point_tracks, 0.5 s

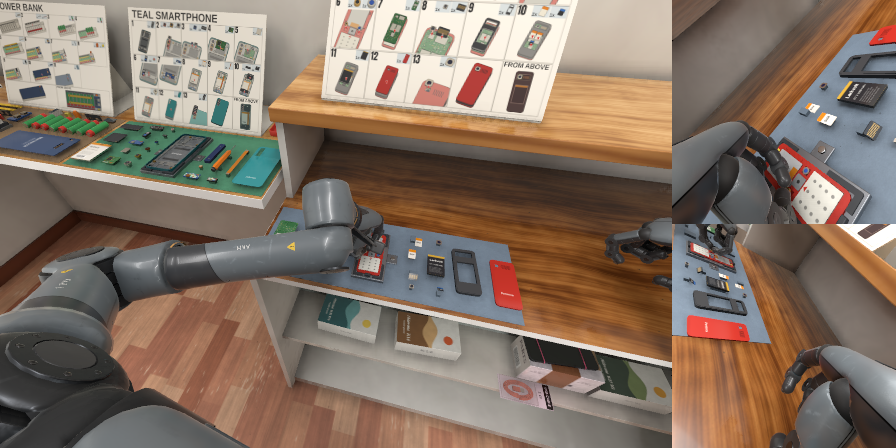R 521 82 515, 0 70 71, -52 -61 60, 25, tips 17 18 107, 27 75 109, 6 44 75, -13 40 66. L 60 56 632, 0 71 71, -56 59 -59, 0, tips 17 -38 108, 25 -54 109, 6 -44 68, -13 -42 61. Base. Camera 506, 0 -70 -71
0: (694.5, 221.3, 0.430)
1: (650.0, 279.5, 0.502)
2: (620.6, 261.2, 0.529)
3: (0.017, 0.018, 0.107)
4: (0.027, 0.075, 0.109)
5: (0.006, 0.044, 0.075)
6: (-0.013, 0.040, 0.066)
10: (367.5, 207.2, 0.548)
11: (360.8, 252.2, 0.626)
12: (365.6, 246.2, 0.638)
13: (0.017, -0.038, 0.108)
14: (0.025, -0.054, 0.109)
15: (0.006, -0.044, 0.068)
16: (-0.013, -0.042, 0.061)
base: (0.000, 0.000, 0.000)

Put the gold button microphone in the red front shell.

0: (694.4, 221.3, 0.430)
1: (650.1, 279.6, 0.501)
2: (620.5, 261.1, 0.529)
3: (0.017, 0.018, 0.108)
4: (0.026, 0.075, 0.109)
5: (0.006, 0.044, 0.074)
6: (-0.013, 0.040, 0.067)
10: (367.4, 207.6, 0.550)
11: (360.8, 252.7, 0.628)
12: (365.6, 246.7, 0.640)
13: (0.017, -0.037, 0.108)
14: (0.025, -0.055, 0.109)
16: (-0.013, -0.041, 0.061)
